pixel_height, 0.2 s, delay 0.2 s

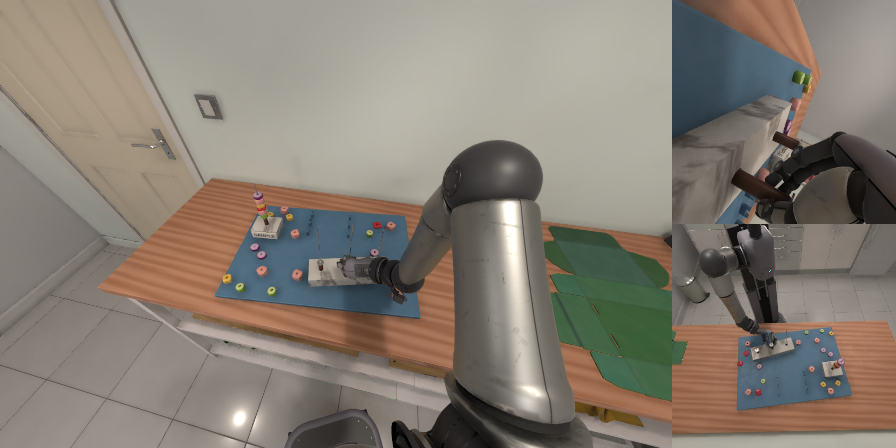R 40 548 381, -14 56 81, -98 2 -18, 9, tips 13 29 105, 20 51 105, 5 50 105, -8 36 47. Base. Camera 635, 0 72 70, 100 0 0

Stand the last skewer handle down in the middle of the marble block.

R349263075500500500491t501511496i499492498m500497499r500500500 B500500500
